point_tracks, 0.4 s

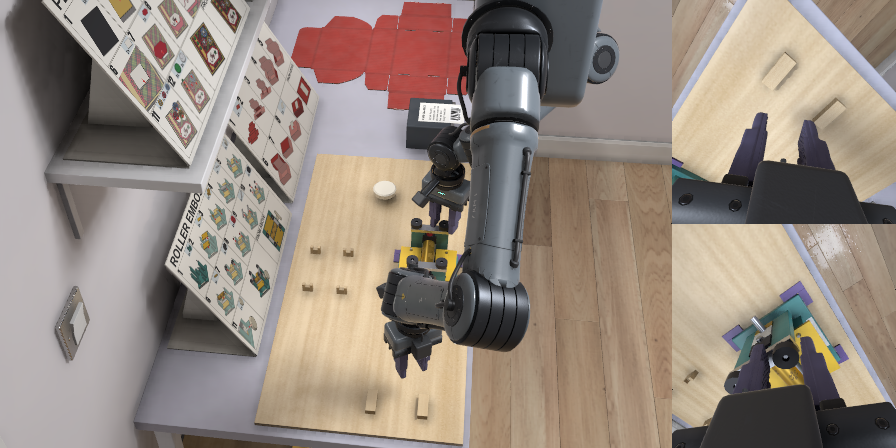R 231 -2 1920, 4 71 71, 84 36 -40, 32. L 141 265 1682, 3 71 70, -93 28 -25, 32. Base. Camera 1498, -3 -71 -71
0: (446.2, 180.4, 1.835)
1: (432.5, 217.6, 1.930)
2: (454.4, 226.3, 1.909)
10: (412.5, 324.0, 1.598)
11: (397.7, 368.9, 1.676)
12: (423.1, 359.9, 1.689)
base: (0.000, 0.000, 0.000)

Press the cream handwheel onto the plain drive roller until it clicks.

0: (445.0, 174.7, 1.826)
1: (423.0, 209.1, 1.930)
2: (462.4, 223.5, 1.894)
